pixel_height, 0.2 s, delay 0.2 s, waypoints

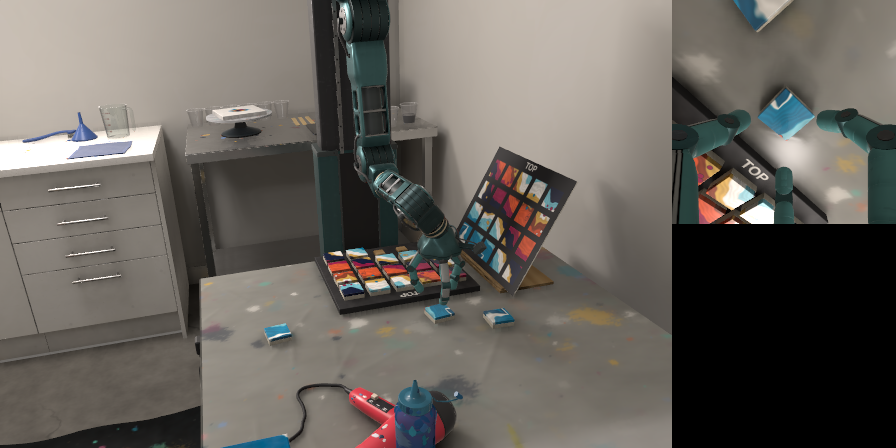R 202 636 1148, 0 100 0, -83 0 -56, 71, tips 0 -44 153, 38 22 152, -38 22 152. Base. Camera 705, -2 37 93, 100 6 0

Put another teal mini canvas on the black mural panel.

R436295053500501500499t500500500i501501500m500500500 B500500500
